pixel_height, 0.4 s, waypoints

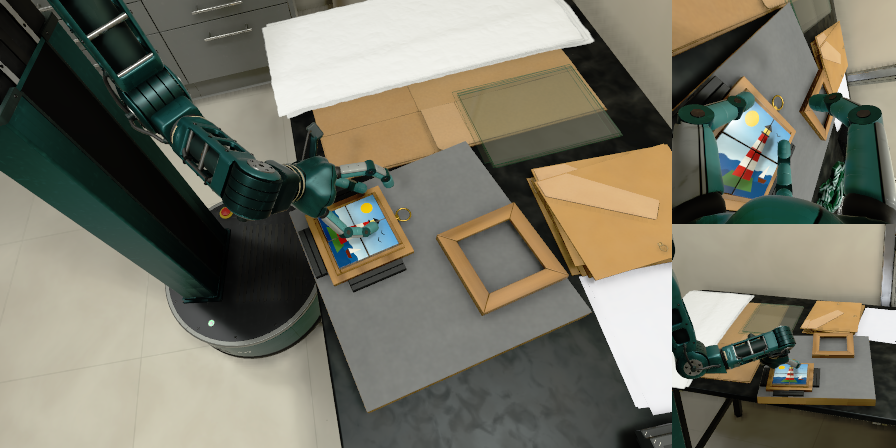R -15 600 374, 79 60 12, 46 -46 -76, 75, tips 0 -47 153, 36 21 151, -42 24 152. Base. Camera 696, -11 87 48, 99 13 0

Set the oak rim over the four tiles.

R400205105502533500556t500472500i529517501m474515500
